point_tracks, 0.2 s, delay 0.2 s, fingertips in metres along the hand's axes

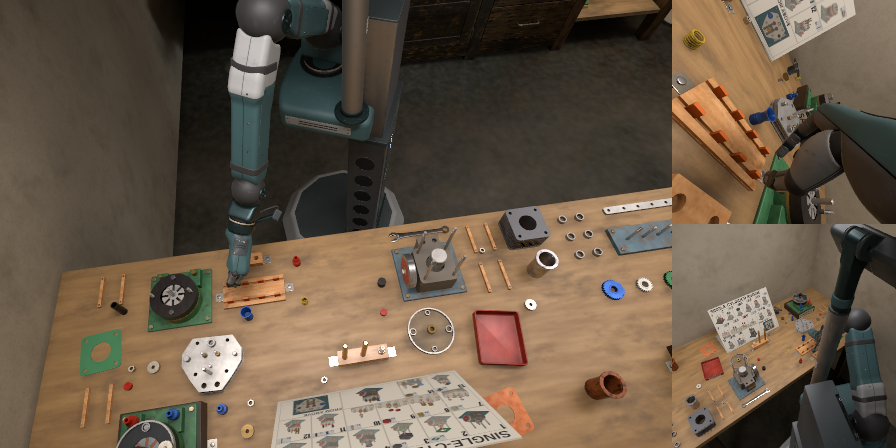R -255 132 1011, -39 56 73, 8 81 -58, 12, tips 15 26 125, 15 64 126, 6 43 74. Base. Camera 1014, -1 -49 -87
0: (243.3, 251.2, 0.923)
1: (233.2, 270.0, 1.020)
2: (232.3, 281.6, 1.001)
3 thumb: (0.015, 0.026, 0.125)
4 index: (0.015, 0.064, 0.126)
5 middle: (0.006, 0.043, 0.074)
base: (0.000, 0.000, 0.000)

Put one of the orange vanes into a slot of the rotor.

0: (253.6, 249.2, 0.933)
1: (240.1, 271.3, 1.023)
2: (240.3, 278.3, 1.011)
3 thumb: (0.015, 0.033, 0.123)
4 index: (0.016, 0.058, 0.124)
5 middle: (0.006, 0.043, 0.073)
